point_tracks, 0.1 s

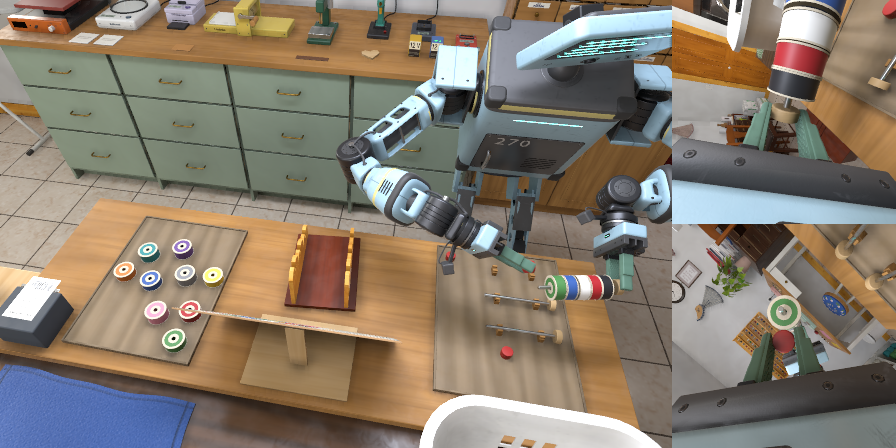R 391 87 910, 86 50 -8, 1 14 99, 25. L 585 129 906, -19 93 -33, -2 33 94, 30. Base. Camera 955, 0 -68 -73
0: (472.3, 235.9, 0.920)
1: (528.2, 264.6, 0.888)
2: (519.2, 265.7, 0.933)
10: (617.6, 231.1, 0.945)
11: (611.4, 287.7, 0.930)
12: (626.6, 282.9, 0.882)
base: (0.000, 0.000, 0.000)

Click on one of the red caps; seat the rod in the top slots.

0: (472.2, 235.9, 0.921)
1: (525.6, 264.9, 0.901)
2: (521.5, 265.4, 0.921)
10: (617.7, 230.7, 0.945)
11: (615.8, 285.9, 0.915)
12: (622.0, 283.9, 0.896)
